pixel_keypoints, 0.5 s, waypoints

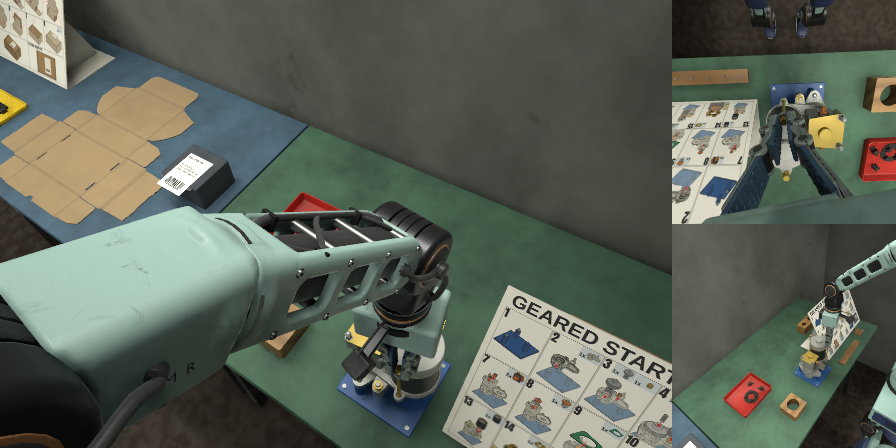R 87 192 662, 9 61 79, -92 -25 30, 9. Base. Camera 1719, -10 -61 -79

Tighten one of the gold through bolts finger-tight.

R563649501577716498547700504 B500500500
